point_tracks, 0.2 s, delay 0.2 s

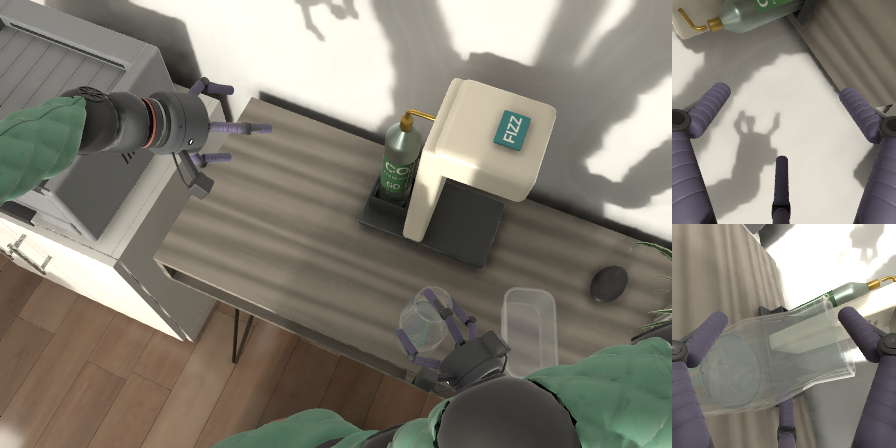R 141 132 951, -51 -69 51, -9 -55 -83, 102. L -137 -146 886, 65 -10 75, -44 76 49, 101. Camera 1069, 0 -42 -91
0: (470.7, 367.3, 0.889)
1: (422.1, 321.7, 1.001)
2: (424.9, 288.3, 0.900)
10: (172.9, 122.8, 0.796)
11: (227.8, 157.8, 0.915)
12: (257.6, 89.2, 0.856)

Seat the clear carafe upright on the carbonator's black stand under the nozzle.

0: (470.1, 367.2, 0.890)
1: (422.1, 316.6, 0.986)
2: (423.9, 294.2, 0.918)
10: (172.8, 122.8, 0.796)
11: (227.7, 157.7, 0.915)
12: (257.5, 89.2, 0.856)
